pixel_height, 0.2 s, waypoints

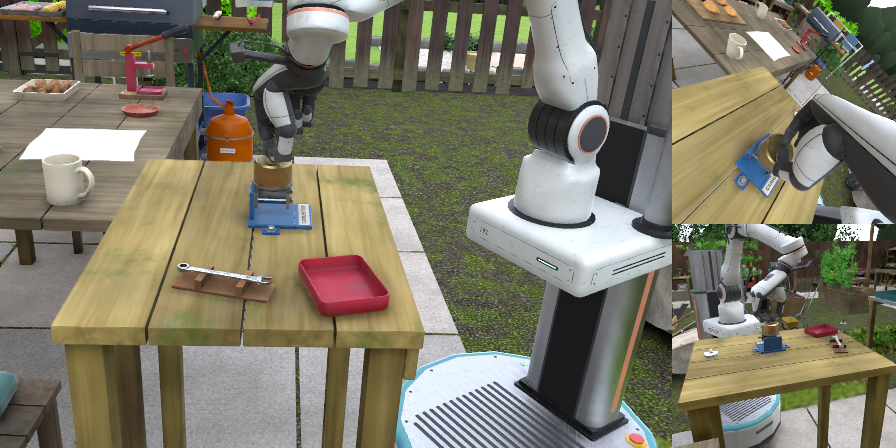R -83 371 1098, 1 100 0, -35 0 94, 0, tips 25 52 154, 26 78 156, 9 61 101, -14 57 90, -30 56 81. Base. Camera 477, 2 40 91, 100 -6 0

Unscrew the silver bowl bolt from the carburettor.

R273159107500453501500t500504499i500498499m500500496r500501496l501501498 B500500500
